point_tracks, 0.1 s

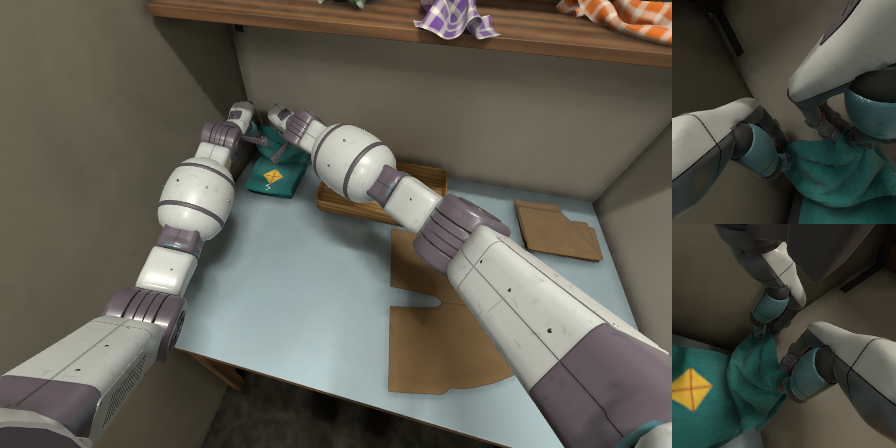R -150 -289 965, 5 8 100, -58 -81 10, 0, tips 22 51 151, 29 73 155, 6 70 153. L -257 -305 981, 8 7 99, 10 99 -8, 3, tips 23 -49 151, 30 -72 155, 5 -72 155. Base. Camera 1529, 0 -63 -78
0: (279.1, 116.2, 0.846)
1: (289.8, 135.1, 0.964)
2: (286.2, 130.1, 0.966)
3: (0.022, 0.051, 0.151)
4: (0.029, 0.073, 0.155)
5: (0.006, 0.070, 0.153)
10: (241.1, 112.8, 0.861)
11: (255.9, 132.3, 0.980)
12: (255.3, 125.5, 0.982)
13: (0.023, -0.049, 0.151)
14: (0.030, -0.072, 0.155)
15: (0.005, -0.072, 0.155)
base: (0.000, 0.000, 0.000)

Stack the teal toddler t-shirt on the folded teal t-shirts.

0: (278.4, 121.2, 0.846)
1: (289.1, 140.0, 0.965)
2: (285.6, 135.2, 0.967)
3: (0.024, 0.067, 0.145)
4: (0.029, 0.057, 0.148)
5: (0.006, 0.065, 0.151)
10: (240.7, 117.7, 0.862)
11: (255.2, 136.8, 0.980)
12: (254.7, 130.9, 0.982)
13: (0.024, -0.067, 0.144)
14: (0.030, -0.058, 0.149)
15: (0.006, -0.064, 0.151)
